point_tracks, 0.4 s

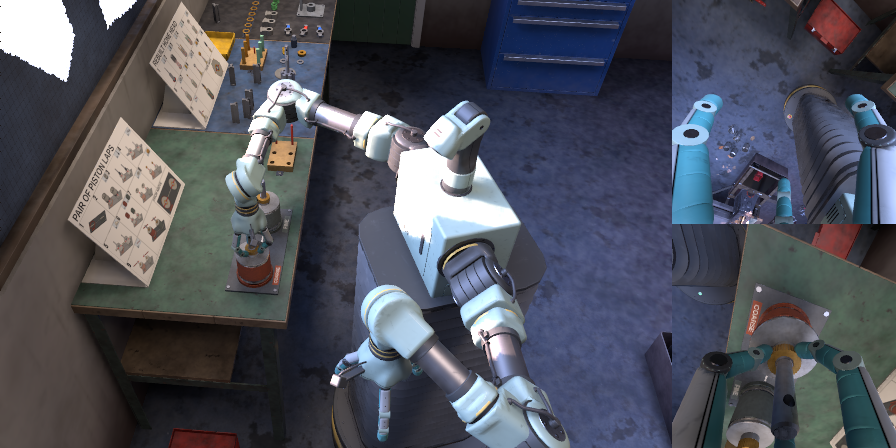R -230 64 1665, -2 69 73, -96 -21 17, 30, tips 0 -23 146, 22 10 146, -18 13 146. L 79 299 1095, -2 68 73, -87 -37 32, 142, tips 0 82 147, 71 -41 147, -71 -41 147. Base. Camera 1390, 2 -68 -73
0: (247.3, 215.9, 1.578)
1: (259.7, 248.3, 1.661)
2: (242.4, 244.4, 1.670)
3: (0.000, -0.023, 0.146)
4: (0.022, 0.010, 0.146)
5: (-0.018, 0.013, 0.146)
10: (384.4, 354.4, 1.007)
11: (339.8, 368.8, 1.121)
12: (420.3, 410.4, 1.069)
13: (0.000, 0.082, 0.147)
14: (0.071, -0.041, 0.147)
15: (-0.071, -0.041, 0.147)
base: (0.000, 0.000, 0.000)

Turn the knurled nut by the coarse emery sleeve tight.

0: (247.3, 215.8, 1.578)
1: (256.4, 247.7, 1.663)
2: (245.6, 244.8, 1.669)
3: (0.001, -0.024, 0.147)
4: (0.010, 0.014, 0.143)
5: (-0.018, 0.001, 0.143)
10: (384.0, 354.5, 1.007)
11: (339.6, 369.0, 1.121)
12: (420.1, 410.5, 1.069)
